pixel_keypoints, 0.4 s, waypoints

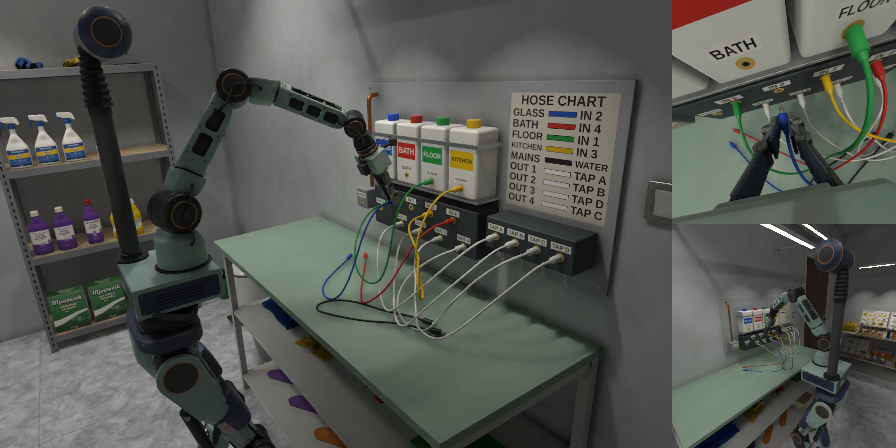R 180 -85 1484, 45 73 51, 51 25 -82, 14. Base. Camera 700, -6 -95 -32

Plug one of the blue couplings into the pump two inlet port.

R546428515558469512562472517 B500500500
